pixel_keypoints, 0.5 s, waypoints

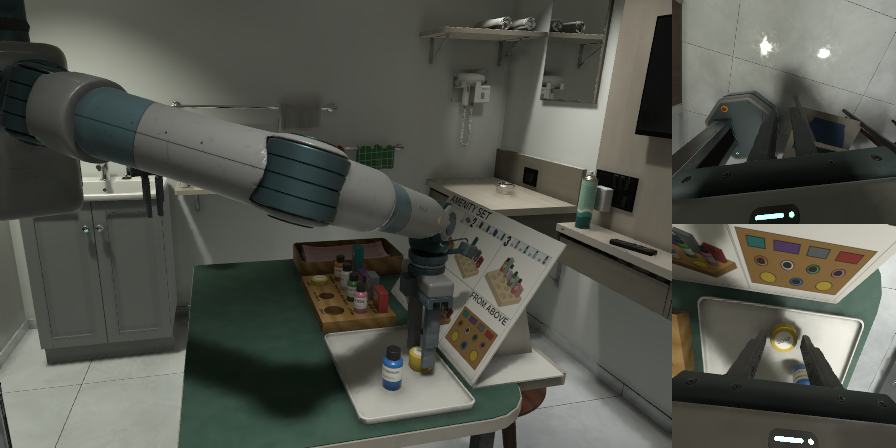R 160 241 921, -2 96 28, 24 28 -93, 57. L -547 -35 1473, -2 96 28, 79 -15 60, 22. Base. Camera 525, 2 -96 -28

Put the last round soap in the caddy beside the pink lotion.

R587601500576674497590702503 L316423500326480500312483500 B500500500
